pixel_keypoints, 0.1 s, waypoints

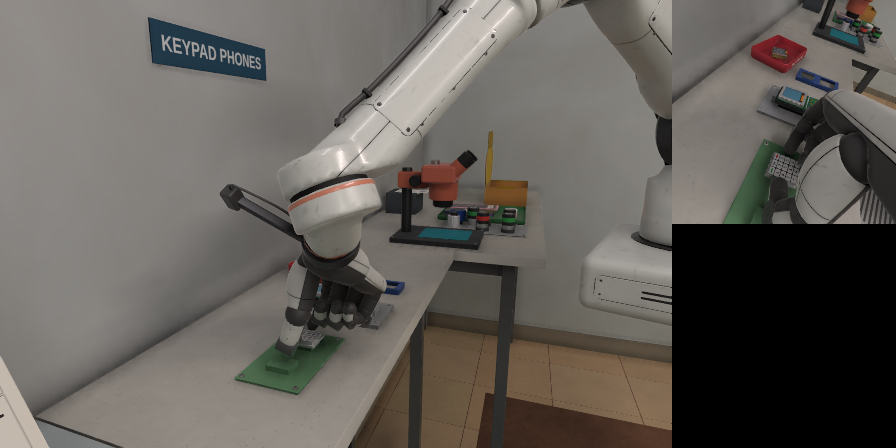R -47 164 644, -29 90 33, 39 -20 90, 22, tips 24 36 155, 24 97 157, 9 62 105, -14 58 93, -31 55 85. Base. Camera 1070, -2 -98 -21

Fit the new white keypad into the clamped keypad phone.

R491564501462679506472664496t500504500i501492500m500500500r500500500l500500500 B500500500
